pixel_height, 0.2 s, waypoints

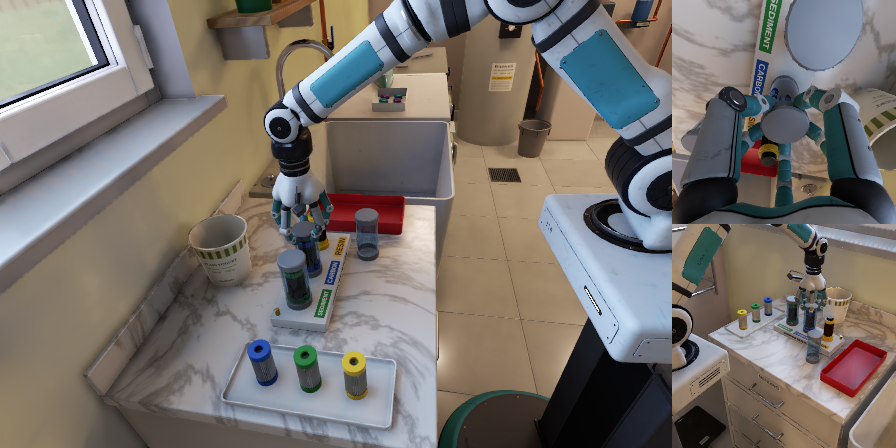R -109 499 670, -1 100 0, -66 0 75, 50, tips 0 -32 146, 32 -11 146, 20 28 146, -19 27 146, -30 -9 145. Base. Camera 650, -5 59 81, 100 8 0

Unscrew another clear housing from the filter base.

R304229152500448500485t500533481i457514470m476462470r527466471l539512473 B500500500
